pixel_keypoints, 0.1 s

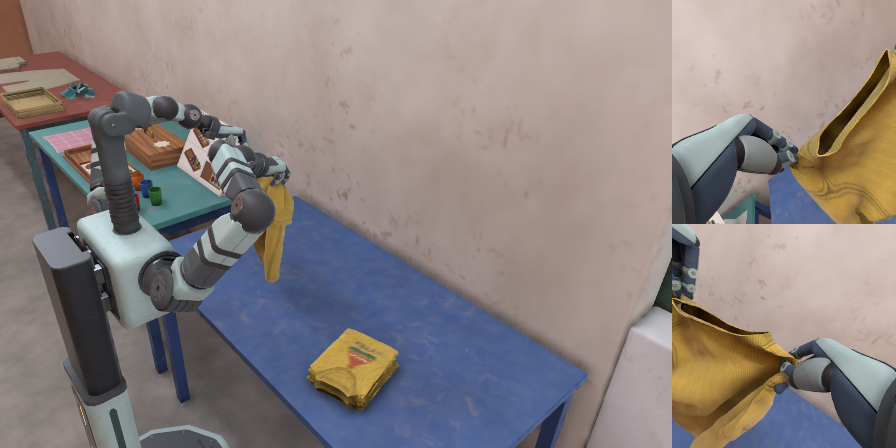R -178 -122 1546, -4 56 83, 74 -54 40, 0, tips 17 59 94, 17 71 108, 4 31 101, -11 56 102. L -281 -213 1677, 32 81 49, -74 54 -40, 0, tips 12 -35 104, 18 -42 105, 3 -39 105, -10 -38 102. Base. Camera 1151, 2 -86 -51

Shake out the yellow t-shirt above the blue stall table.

R430395494429442492434436493t500512490i500487500m501495497r500501501 L387344494399401492405396493t507460473i496527484m502512492r500501501 B500500500
